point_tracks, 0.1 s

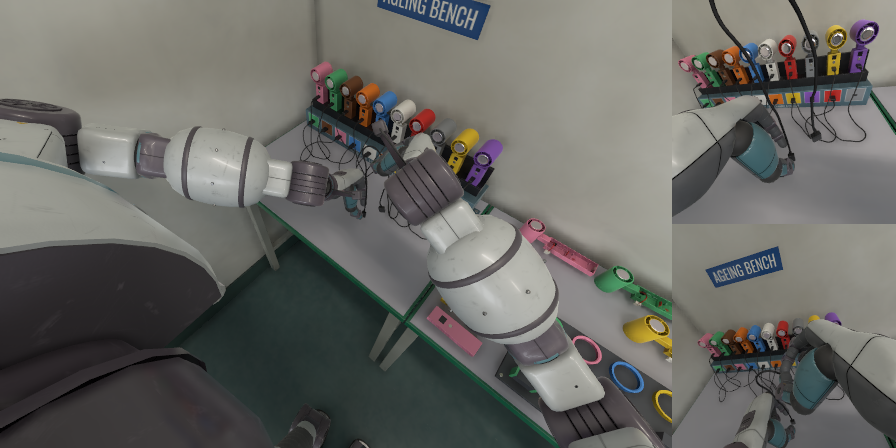R 106 -141 642, -44 -6 90, 79 -51 35, 0, tips 25 47 133, 30 63 135, 9 56 78. L 68 -47 810, 34 58 74, -28 81 -51, 11, tips 21 -36 153, 23 -81 155, 8 -54 93. Base. Camera 743, 0 -57 -82
0: (421.4, 150.3, 0.534)
1: (379.8, 161.3, 0.638)
2: (386.4, 157.4, 0.645)
3: (0.025, 0.047, 0.133)
4: (0.030, 0.063, 0.135)
5: (0.009, 0.056, 0.078)
10: (346.0, 175.9, 0.721)
11: (357.9, 210.6, 0.802)
12: (360.7, 201.7, 0.818)
13: (0.021, -0.036, 0.153)
14: (0.023, -0.081, 0.155)
15: (0.008, -0.054, 0.093)
base: (0.000, 0.000, 0.000)

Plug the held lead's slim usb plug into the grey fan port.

0: (421.1, 150.1, 0.534)
1: (379.6, 161.3, 0.638)
2: (386.3, 157.3, 0.645)
3: (0.026, 0.057, 0.128)
4: (0.030, 0.054, 0.129)
10: (349.2, 180.9, 0.729)
11: (360.5, 214.9, 0.809)
12: (363.2, 205.9, 0.826)
